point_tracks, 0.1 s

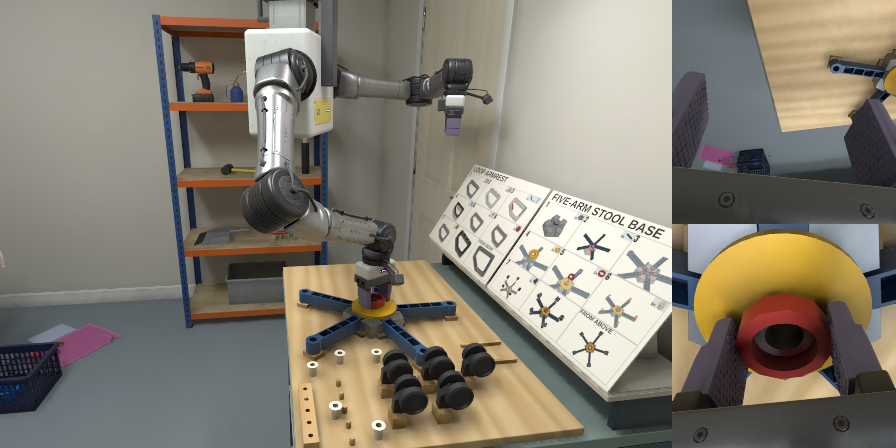R 99 192 1077, -1 96 29, -81 16 -57, 55. L 361 -293 1299, -1 96 29, -20 28 -94, 94. Base. Camera 1406, 1 -96 -29
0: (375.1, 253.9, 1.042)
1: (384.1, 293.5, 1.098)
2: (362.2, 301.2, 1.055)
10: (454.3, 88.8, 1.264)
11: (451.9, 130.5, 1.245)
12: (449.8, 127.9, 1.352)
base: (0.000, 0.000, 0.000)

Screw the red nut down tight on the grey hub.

0: (375.1, 253.9, 1.042)
1: (385.7, 296.6, 1.081)
2: (361.1, 297.9, 1.073)
10: (454.4, 88.7, 1.263)
11: (452.0, 130.4, 1.245)
12: (449.8, 127.8, 1.352)
